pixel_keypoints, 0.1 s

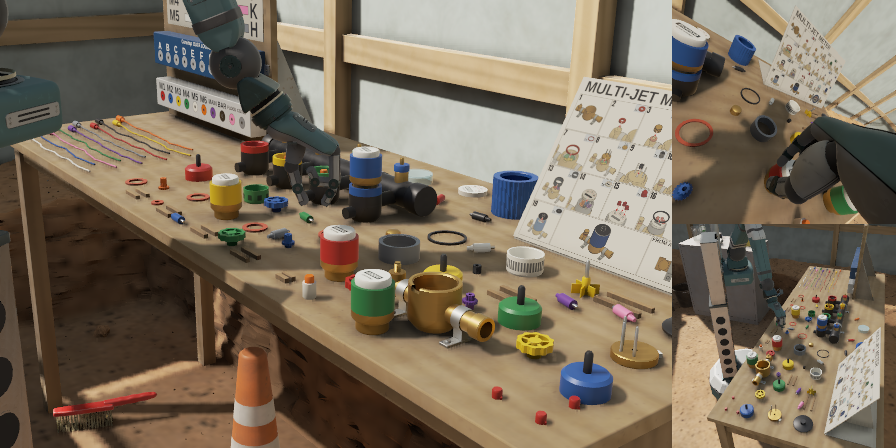R -33 -41 1354, 0 95 33, 100 3 -9, 9, tips 15 30 124, 15 64 126, 7 44 74. Base. Camera 504, 1 -95 -32

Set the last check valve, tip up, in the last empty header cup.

R475366452465483455486486451t500500500i500499500m500500500 B500500500
